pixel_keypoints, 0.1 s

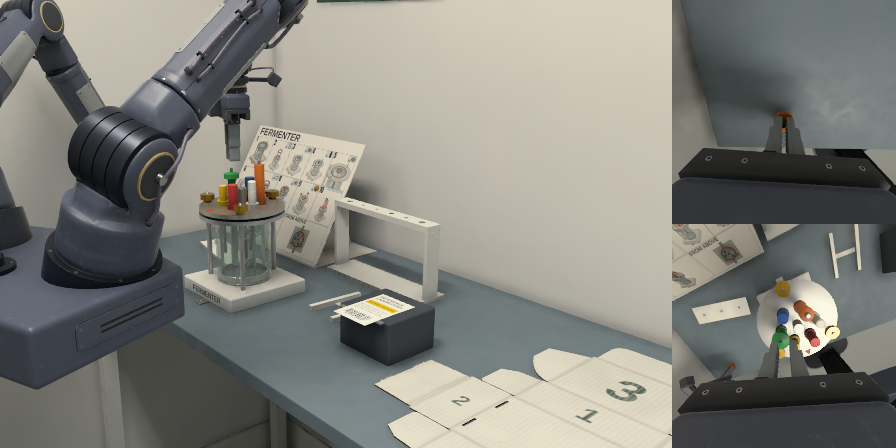R -204 -139 1401, 0 96 27, 37 25 -89, 14. L -489 52 1607, 0 96 27, 60 22 -77, 5. Base. Camera 1290, 0 -96 -27

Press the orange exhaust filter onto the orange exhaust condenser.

R404282476403373477408378477 L282455499287534501284531498 B500500500
